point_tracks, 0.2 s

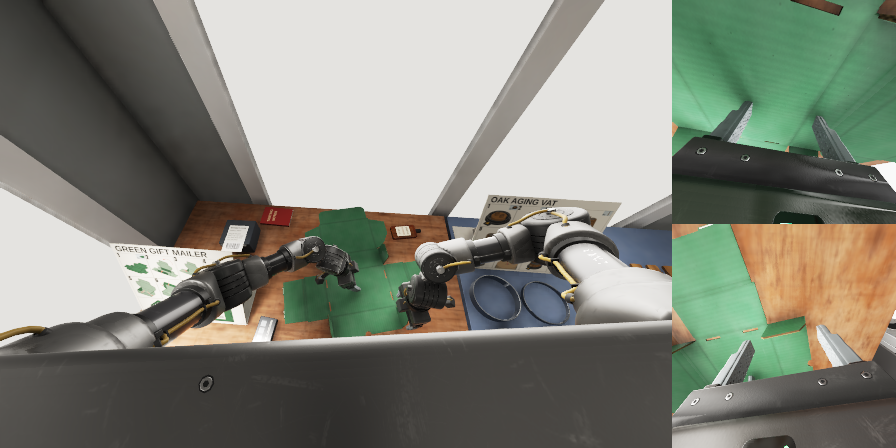R 220 276 725, 0 54 84, 16 83 -53, 88. L 69 199 856, 41 43 80, -17 -83 53, 85. Base. Camera 848, 0 -54 -84
0: (415.2, 299.9, 0.624)
1: (398.9, 292.7, 0.754)
2: (410.0, 327.9, 0.696)
10: (340.9, 267.0, 0.760)
11: (350.6, 263.0, 0.884)
12: (356.4, 289.6, 0.828)
base: (0.000, 0.000, 0.000)

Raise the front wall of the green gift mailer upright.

0: (411.4, 303.2, 0.658)
1: (396.4, 295.8, 0.788)
2: (406.8, 329.6, 0.730)
10: (341.0, 268.4, 0.768)
11: (350.6, 264.3, 0.892)
12: (356.4, 290.8, 0.836)
